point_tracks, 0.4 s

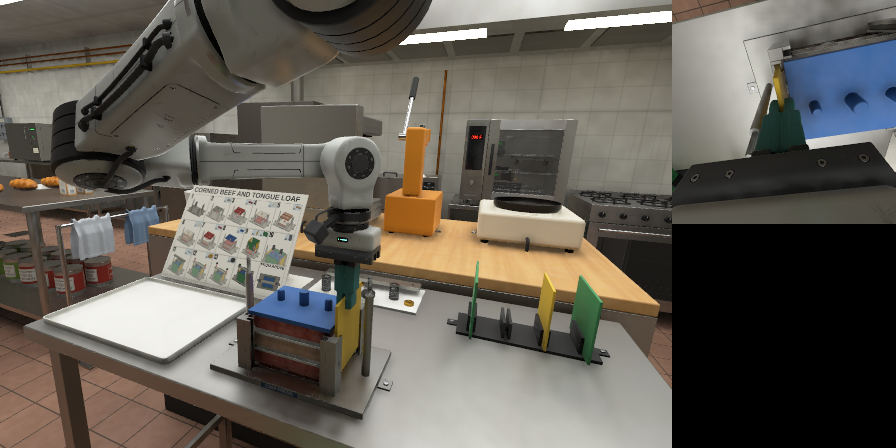R 17 124 573, -2 98 22, -92 -10 38, 4. Base. Camera 400, 3 -97 -22
0: (347.7, 227.4, 0.547)
1: (352.3, 299.1, 0.569)
2: (338.8, 296.4, 0.578)
base: (0.000, 0.000, 0.000)

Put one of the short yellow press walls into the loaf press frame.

0: (347.7, 238.2, 0.550)
1: (351.1, 308.9, 0.573)
2: (340.0, 306.5, 0.580)
